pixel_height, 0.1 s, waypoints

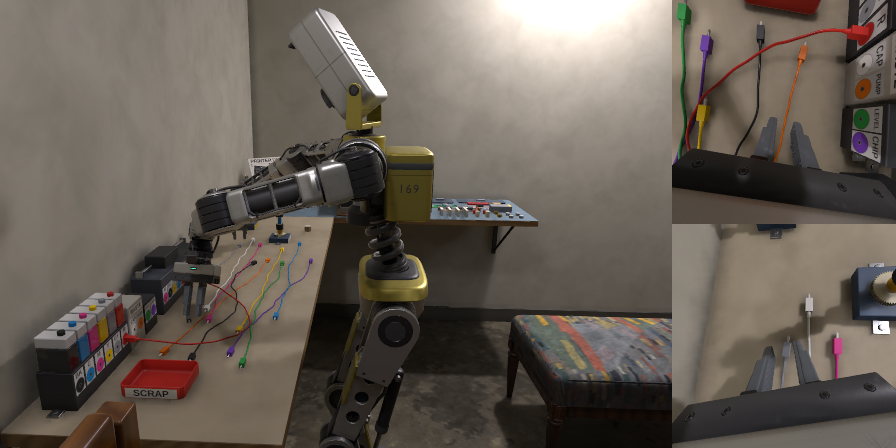R -377 530 1805, -11 85 52, 98 0 21, 27. L -363 530 1119, -7 91 -41, -98 0 17, 21. Base. Camera 579, 0 26 97, 100 -1 0

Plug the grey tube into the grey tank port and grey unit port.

R239240028500500500500 L193317028500508500500 B500500500
